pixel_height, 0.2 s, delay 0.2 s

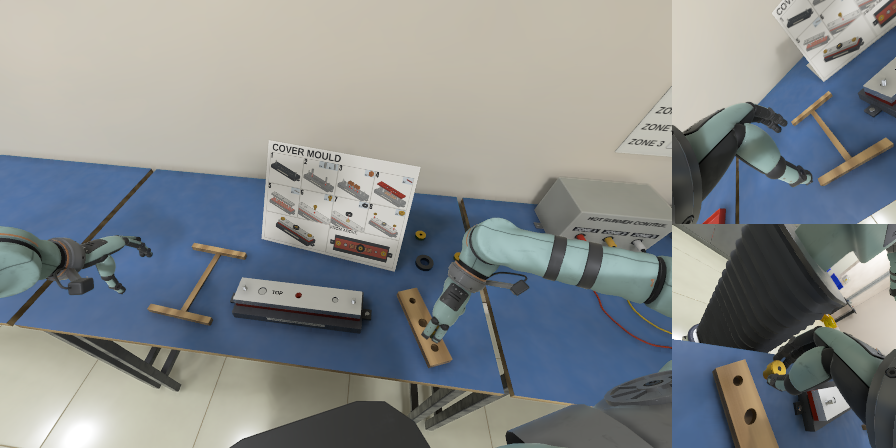R 207 547 219, -4 100 -4, -72 -5 -69, 17, tips 13 25 104, 21 54 106, 5 55 105. L -395 478 306, 6 100 3, -12 4 -99, 70, tips 13 2 104, 20 -81 105, 5 -81 106. Base. Head -16 45. Camera 650, 1 74 67, 100 -1 0

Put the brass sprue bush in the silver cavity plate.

R393310123499525499485t502520493i498491497m500491496 L132269172t500500500i500499500m500500500 B500500500
